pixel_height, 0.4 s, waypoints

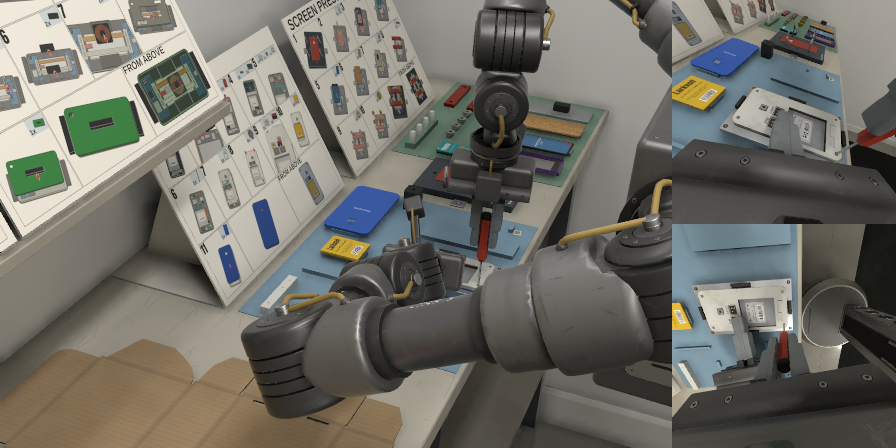R 233 723 1276, 0 100 0, 97 0 -25, 14. L 166 789 1316, 21 42 88, 97 0 -23, 0. Base. Camera 823, 2 49 87, 100 -4 0

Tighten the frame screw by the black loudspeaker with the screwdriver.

R483236099500602500486 L428264028498500500501
